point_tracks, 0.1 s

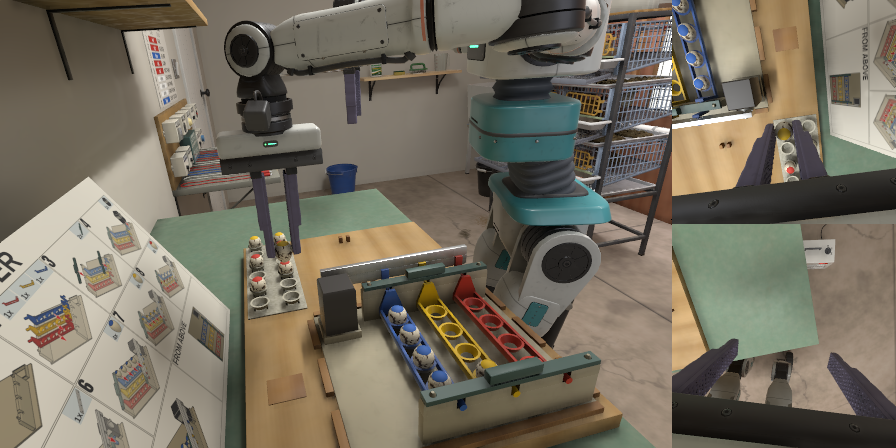R 50 -292 1057, 7 92 39, 13 -40 91, 128. L -77 31 569, 6 92 39, -97 14 -18, 25. Base. Camera 396, -7 -92 -39
0: (351.1, 65.9, 1.010)
1: (350.9, 118.3, 0.990)
2: (356.0, 110.2, 1.124)
10: (271.5, 163.3, 0.523)
11: (266.3, 246.9, 0.566)
12: (297.4, 242.2, 0.573)
base: (0.000, 0.000, 0.000)

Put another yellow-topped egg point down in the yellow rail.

0: (351.1, 65.9, 1.010)
1: (350.9, 118.3, 0.990)
2: (356.0, 110.1, 1.124)
10: (304.2, 164.0, 0.499)
11: (297.6, 251.2, 0.542)
12: (328.1, 246.3, 0.549)
